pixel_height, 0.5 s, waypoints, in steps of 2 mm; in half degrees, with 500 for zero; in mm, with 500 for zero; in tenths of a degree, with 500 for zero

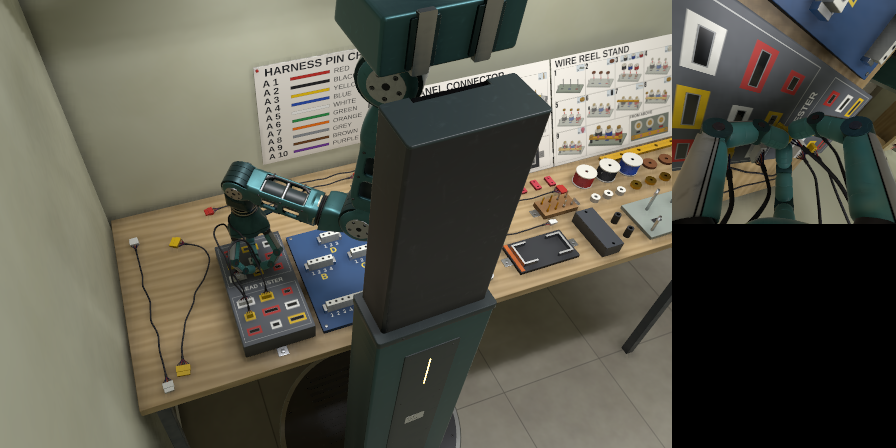R -160 1081 822, 18 87 -46, 27 -49 -83, 8, tips 0 -4 129, 12 7 137, -16 9 137. Base. Camera 1924, 1 75 67, 100 -2 0

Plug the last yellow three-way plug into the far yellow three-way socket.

R257269421500500500493t500500500i483490485m518489485 B500500500
